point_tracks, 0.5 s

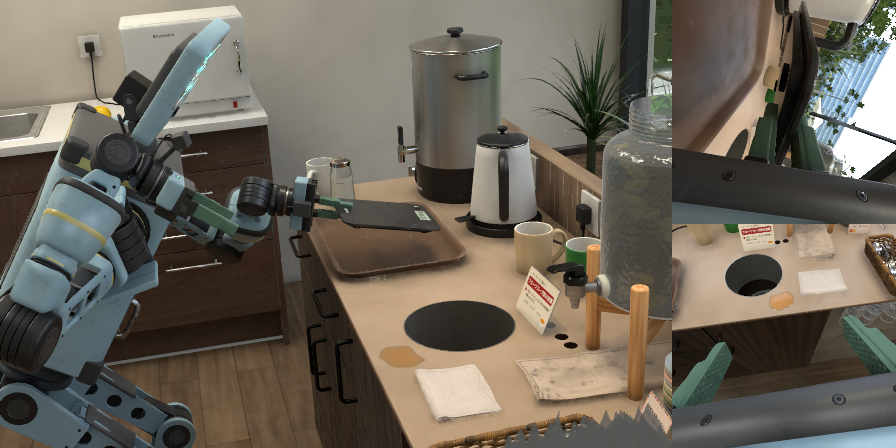R -181 -5 1533, 85 48 24, 17 19 -97, 110. L 23 -30 2046, 99 15 -3, 13 -94 -32, 14. Camera 1665, -8 -93 -35
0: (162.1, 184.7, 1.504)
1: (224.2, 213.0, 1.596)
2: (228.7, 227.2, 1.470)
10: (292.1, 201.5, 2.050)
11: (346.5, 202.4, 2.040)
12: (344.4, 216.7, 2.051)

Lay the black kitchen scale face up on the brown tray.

0: (161.9, 184.7, 1.504)
1: (224.0, 213.0, 1.596)
2: (228.4, 227.2, 1.470)
10: (295.0, 180.7, 2.153)
11: (345.9, 188.8, 2.151)
12: (343.9, 196.9, 2.157)
